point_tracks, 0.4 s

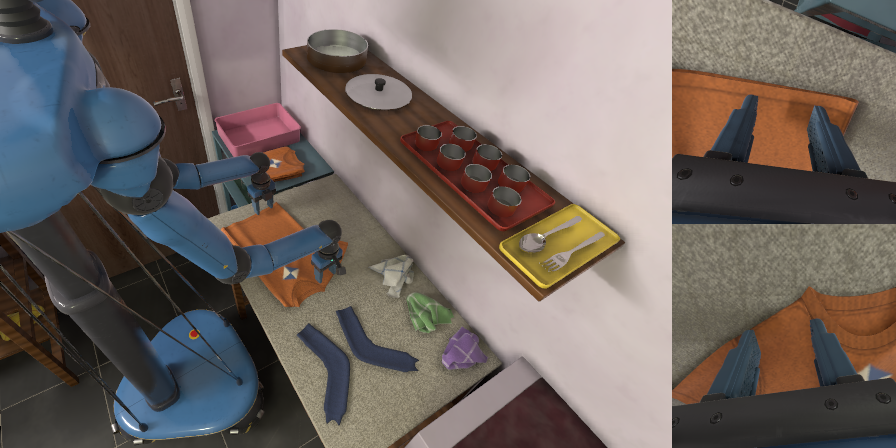R -36 172 1329, -7 66 75, -76 45 -47, 50. L -285 -65 1515, -8 66 75, 76 -44 47, 50. Base. Camera 1147, 7 -66 -75
0: (326.4, 251.9, 1.239)
1: (332.3, 267.9, 1.345)
2: (316.6, 278.2, 1.312)
10: (260.4, 183.8, 1.425)
11: (269.9, 202.7, 1.531)
12: (254.8, 210.2, 1.498)
base: (0.000, 0.000, 0.000)

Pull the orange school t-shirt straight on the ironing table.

0: (326.6, 254.8, 1.255)
1: (332.4, 270.4, 1.361)
2: (316.9, 280.7, 1.328)
10: (261.2, 187.4, 1.440)
11: (270.6, 205.8, 1.546)
12: (255.7, 213.3, 1.513)
